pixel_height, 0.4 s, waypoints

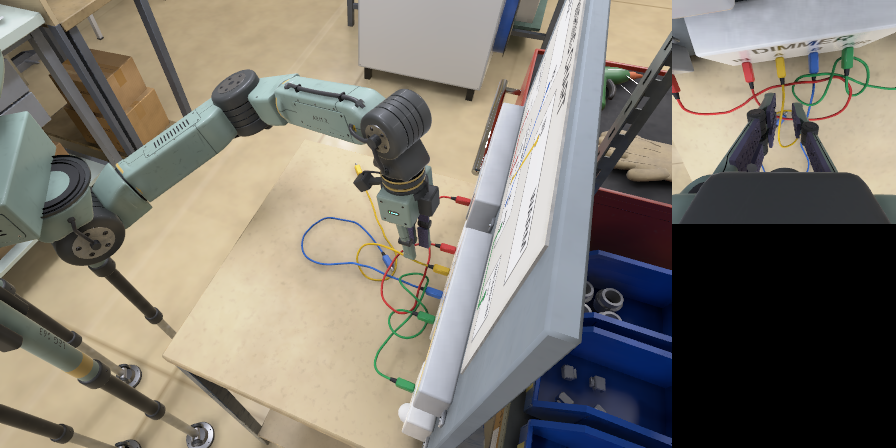R 106 604 395, 18 98 -11, -51 0 -86, 20. Base. Camera 716, -4 81 59, 100 4 0

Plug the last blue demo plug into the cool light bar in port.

R388232097500562500500
